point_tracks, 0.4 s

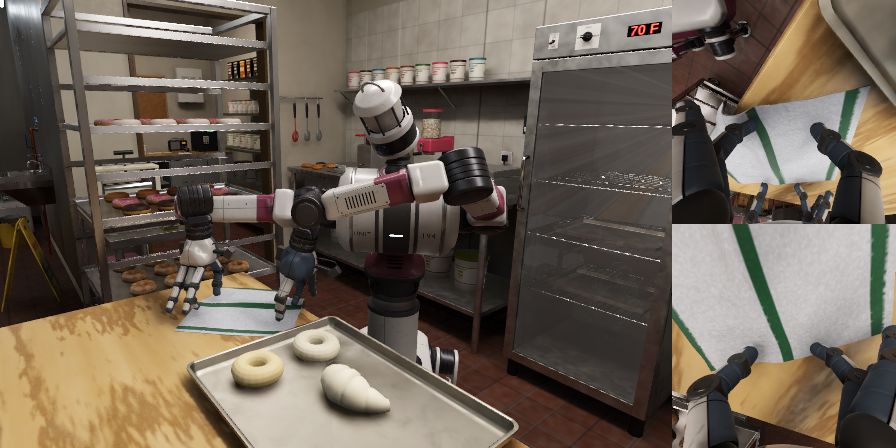R -310 172 1059, 4 97 24, -35 24 -91, 61, tips 0 -40 145, 23 102 129, 0 38 147, -23 101 131. L -108 186 1001, -24 93 30, -32 21 -92, 60, tips 0 40 145, 23 -96 135, 0 -38 147, -23 -102 129. Camera 1350, 0 -97 -24
0: (199.8, 246.8, 1.030)
1: (215.5, 288.6, 1.096)
2: (194.7, 301.6, 1.022)
3: (0.000, -0.040, 0.145)
4: (0.023, 0.102, 0.129)
5: (0.000, 0.038, 0.147)
6: (-0.023, 0.101, 0.131)
10: (298.5, 257.4, 0.966)
11: (279.4, 312.4, 0.964)
12: (294.5, 298.7, 1.039)
13: (0.000, 0.040, 0.145)
14: (0.023, -0.096, 0.135)
15: (0.000, -0.038, 0.147)
16: (-0.023, -0.102, 0.129)

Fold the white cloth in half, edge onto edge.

0: (198.7, 247.5, 1.028)
1: (214.6, 289.0, 1.094)
2: (194.3, 302.3, 1.021)
5: (0.000, 0.039, 0.147)
6: (-0.023, 0.103, 0.129)
10: (298.7, 257.5, 0.967)
11: (279.8, 312.5, 0.965)
12: (294.6, 298.8, 1.039)
14: (0.023, -0.100, 0.131)
